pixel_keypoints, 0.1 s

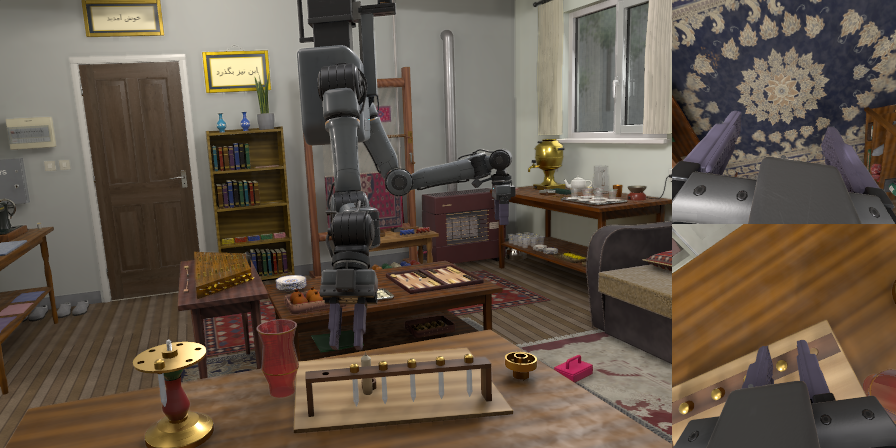R 18 200 923, -7 90 -44, -98 3 21, 30. L 582 -18 1905, 6 98 17, -13 18 -98, 94. Base. Camera 1340, -6 -98 -17

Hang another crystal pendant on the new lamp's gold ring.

R518586505530684506501684505 L663440500 B500500500
